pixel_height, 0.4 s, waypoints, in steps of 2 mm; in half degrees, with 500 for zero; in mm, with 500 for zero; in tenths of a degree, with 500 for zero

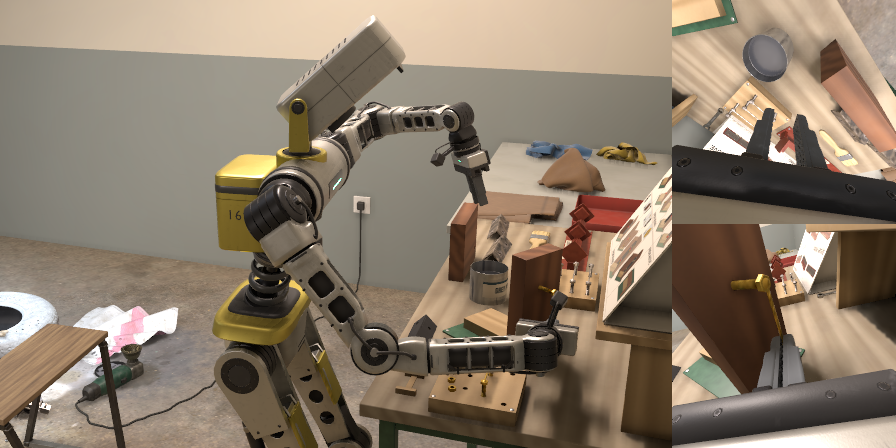R 429 746 1496, 35 21 91, 93 -1 -36, 2. L 346 616 1916, 29 95 -7, -22 14 97, 24. Base. Camera 1667, 0 33 94, 100 0 0

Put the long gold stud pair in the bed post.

R547323460501500501498 B500500500
